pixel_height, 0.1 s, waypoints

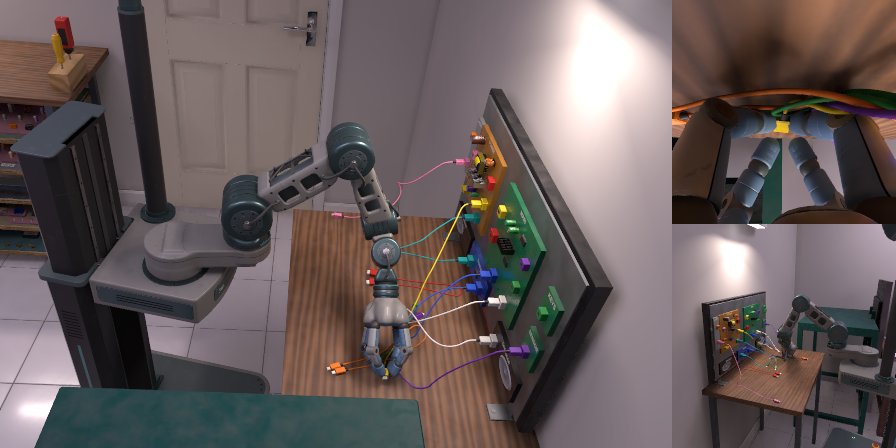R 210 1043 795, 5 68 -74, 74 -52 -42, 22, tips 0 -21 156, 18 0 156, 0 20 158, -20 0 157. Base. Camera 1068, 6 62 78, 100 -9 0

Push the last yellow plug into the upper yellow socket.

R387359055500499500485t500532479i454500458m500500499r499500500 B500500500
